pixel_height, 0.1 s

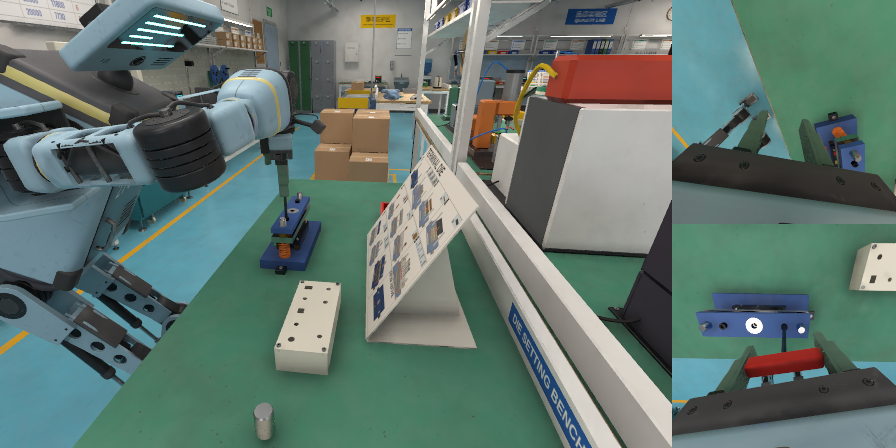R -119 255 773, 1 100 1, 12 1 -99, 79. L -195 283 1084, 0 100 -1, 80 -1 -60, 45. Base. Camera 449, 0 42 91, 100 0 0

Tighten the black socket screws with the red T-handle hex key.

R283178206500495500489 L273161167
